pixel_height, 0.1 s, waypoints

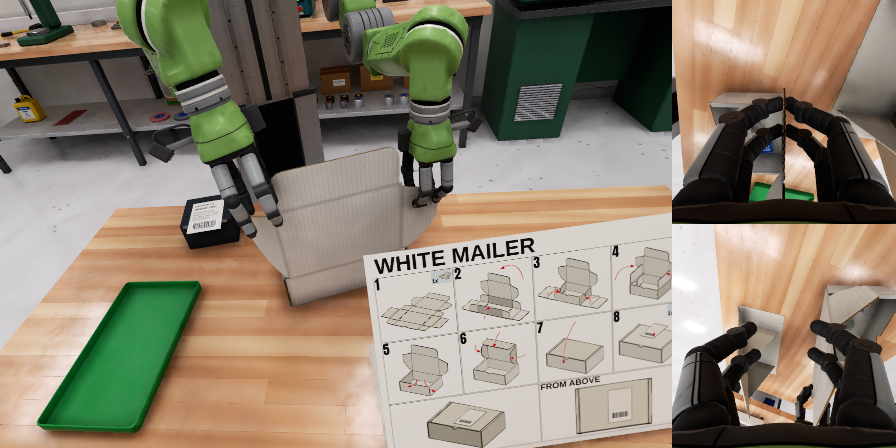R -136 313 421, 23 96 -18, -25 24 94, 59, tips 18 -38 146, 18 37 147, -18 37 147, -18 -37 146. L 116 409 553, 0 100 0, 26 0 -97, 0, tips 19 6 145, 18 -6 145, -18 -6 146, -18 6 146. Base. Camera 601, -6 63 77, 99 10 0

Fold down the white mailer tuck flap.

R308189305501502500501t500500500i500501500m500501500r500500500 L424195193500500500500t500474483i500535475m500538472r500464475 B500500500
